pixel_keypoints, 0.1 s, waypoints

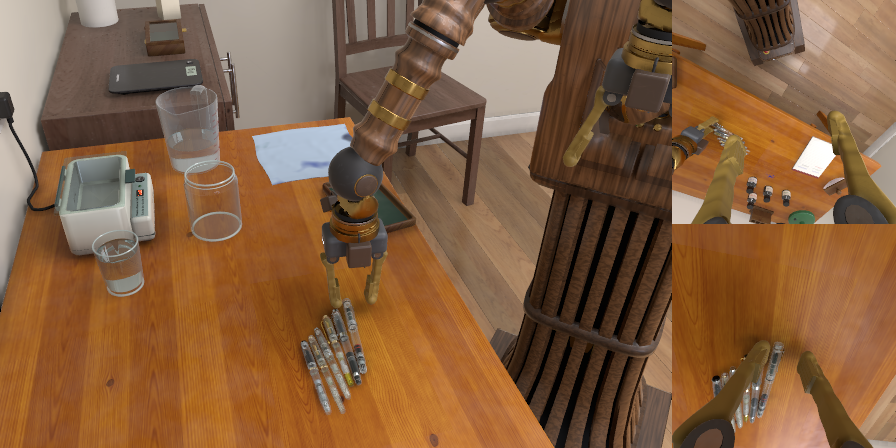R 26 105 949, 0 82 58, 99 -9 13, 36. L 321 -64 696, 0 82 58, 86 29 -42, 100. Camera 666, 0 -81 -58

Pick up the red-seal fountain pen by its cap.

R517513513498611512533605512 L819256500845433500732392499
